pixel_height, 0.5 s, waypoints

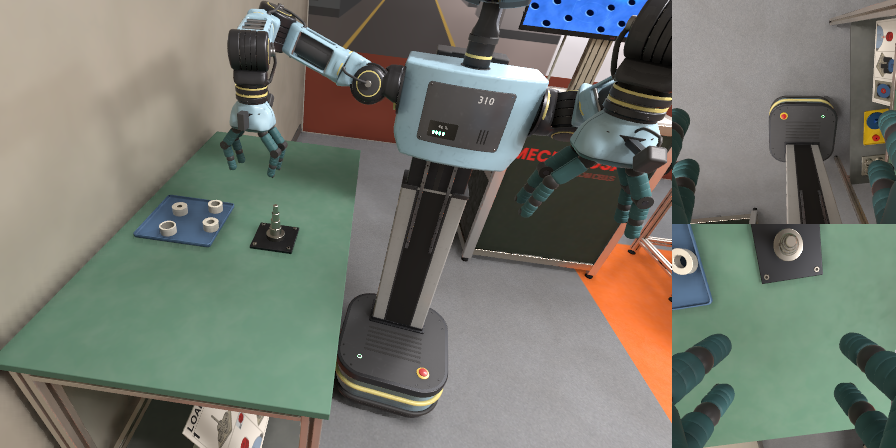R -135 368 718, 2 100 -1, 97 -2 -24, 66, tips 19 -40 131, 19 42 131, -19 42 131, -19 -42 131. L 350 247 423, 0 100 0, -97 0 24, 112, tips 19 66 131, 19 -66 131, -19 -66 131, -19 66 131. Base. Camera 627, 6 58 82, 100 -10 0

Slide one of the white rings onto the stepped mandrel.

R201179187501500502481t500506500i500492500m500492500r500508500 L575211380500500500500 B500500500
